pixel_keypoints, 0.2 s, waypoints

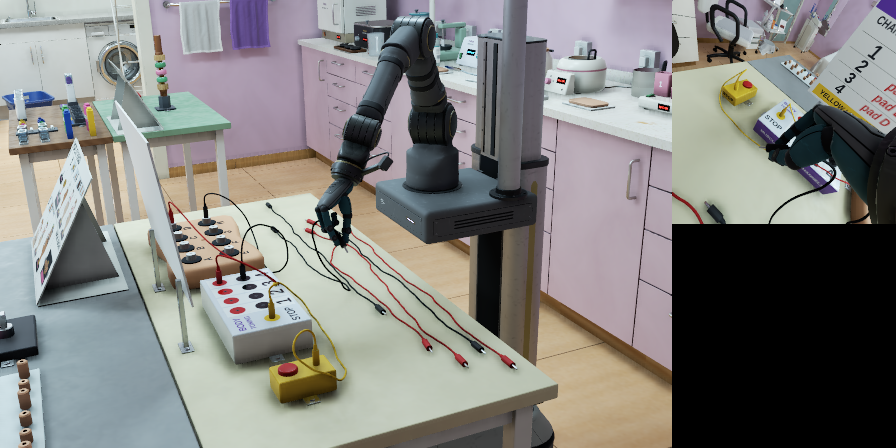R 7 29 1473, 21 97 12, -85 24 -48, 1, tips 13 29 105, 13 48 106, 5 38 53. Base. Camera 1456, -4 -94 -34

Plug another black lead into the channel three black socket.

R461410503470493525463496528t501514495i502486495m500500501 B500500500
